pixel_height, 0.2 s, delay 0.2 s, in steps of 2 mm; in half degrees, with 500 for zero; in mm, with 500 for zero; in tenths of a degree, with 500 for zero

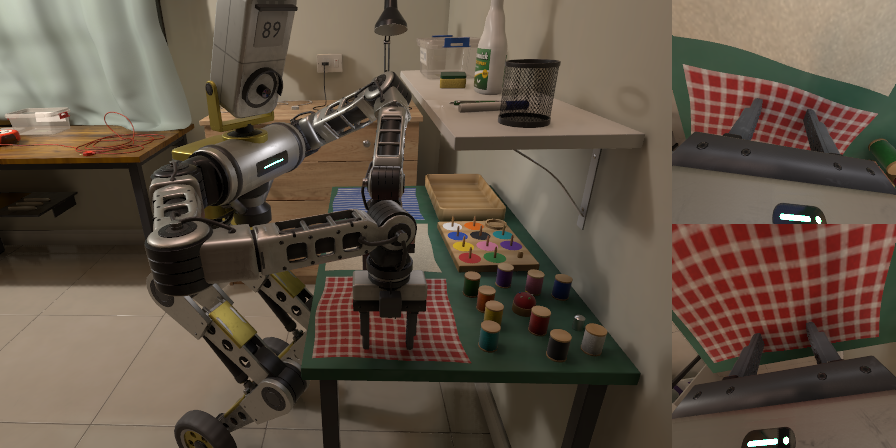R 71 477 574, 0 100 0, 100 0 -5, 60. L 85 479 763, 0 100 0, 100 0 -5, 59. Base. Camera 1212, -1 42 91, 100 3 0

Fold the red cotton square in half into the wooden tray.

R387341366 L383279366 B500500500
